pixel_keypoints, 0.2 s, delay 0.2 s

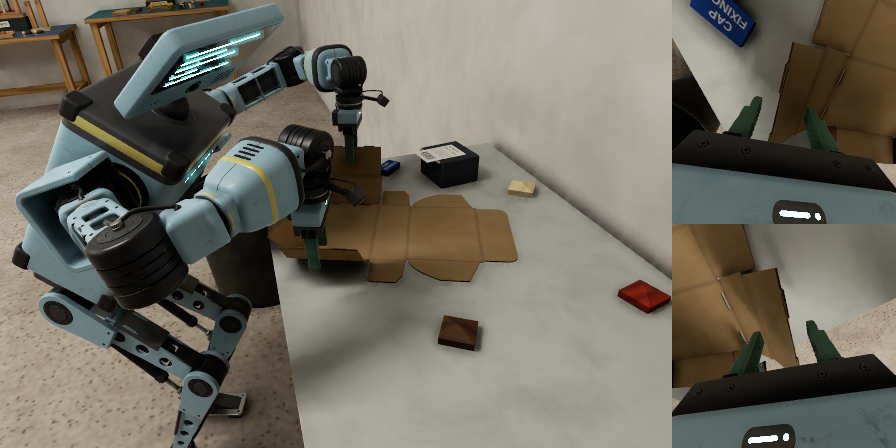R -33 50 901, 7 82 57, -15 57 -80, 60. L 42 -187 1287, 5 89 45, -17 45 -88, 60. Base. Camera 1396, -7 -86 -51

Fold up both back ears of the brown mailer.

R502454487509518489503558488 L532322494532398494535384494
